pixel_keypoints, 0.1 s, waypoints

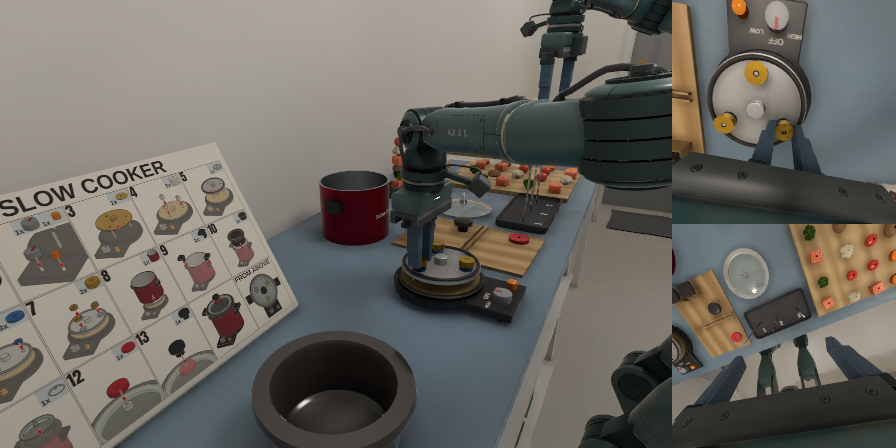R 479 -288 928, 4 92 38, 70 -30 65, 110. L 139 54 698, 3 92 38, -65 31 -69, 22. Base. Camera 399, -4 -92 -38

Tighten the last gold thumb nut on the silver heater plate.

R725214501 L587443499574551508591542491 B499500500
